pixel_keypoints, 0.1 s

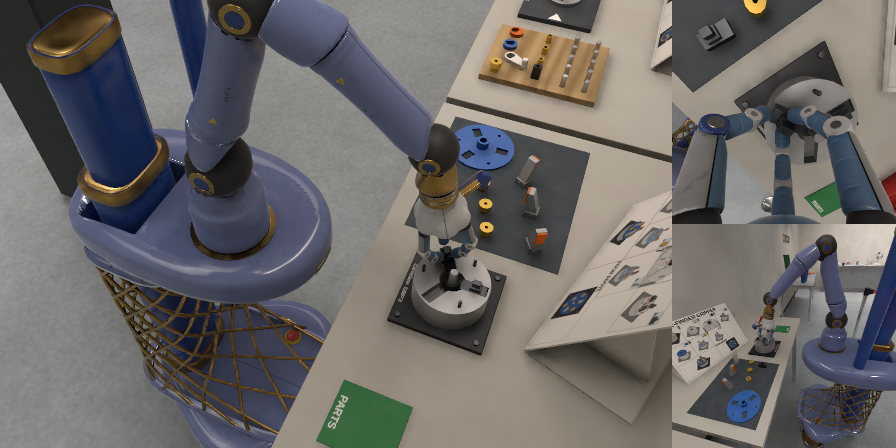R 191 46 1080, 21 60 77, 8 77 -63, 20, tips 0 -25 146, 14 5 147, -13 5 147. Base. Camera 1817, -2 -62 -78

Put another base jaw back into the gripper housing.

R602475501606530497610547505t500500500i486497493m514499494 B500500500
